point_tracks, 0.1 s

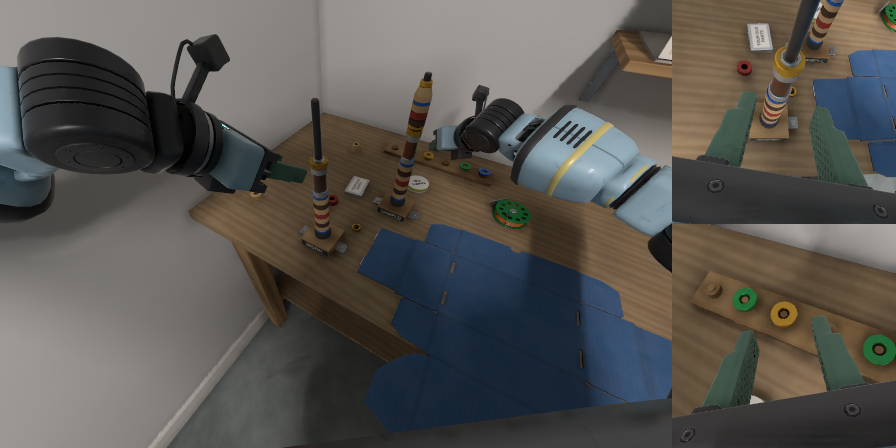R 277 -203 671, -3 -14 99, 100 -5 3, 43. L -73 -82 370, 51 0 86, 74 50 -44, 43. Base. Head -6 49. Camera 1258, 0 -66 -75
0: (466.5, 135.4, 0.552)
1: (429.8, 145.1, 0.670)
2: (453.6, 144.1, 0.672)
10: (204.6, 144.1, 0.267)
11: (298.9, 175.1, 0.356)
12: (270.0, 157.2, 0.384)
base: (0.000, 0.000, 0.000)
head: (-0.101, 0.851)

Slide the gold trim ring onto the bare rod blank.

0: (459.0, 131.9, 0.580)
1: (425.0, 141.5, 0.698)
2: (448.0, 140.4, 0.699)
10: (204.4, 144.2, 0.267)
11: (298.8, 175.2, 0.356)
12: (270.0, 157.2, 0.384)
head: (-0.101, 0.849)
